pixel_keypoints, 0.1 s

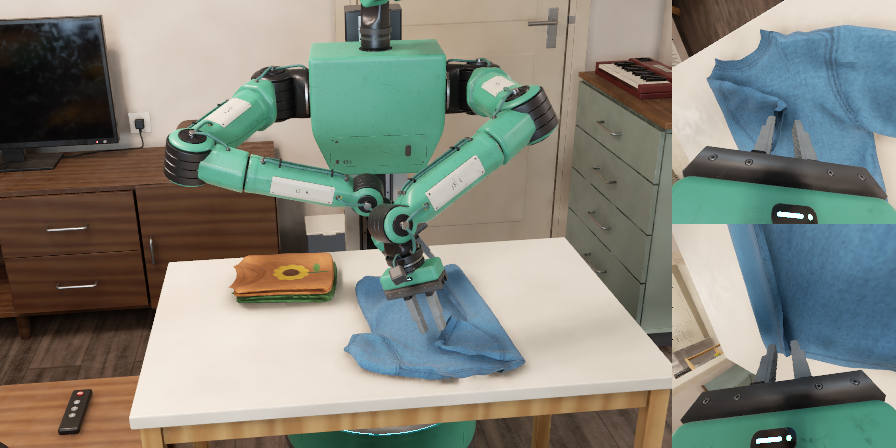R 194 80 1742, 63 68 39, -76 63 14, 21. L 178 187 1495, 37 90 23, -85 23 47, 26. Base. Camera 1586, -3 -92 -39

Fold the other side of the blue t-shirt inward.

R553488496593537497575555497 L568553497578642499603635497 B500500500
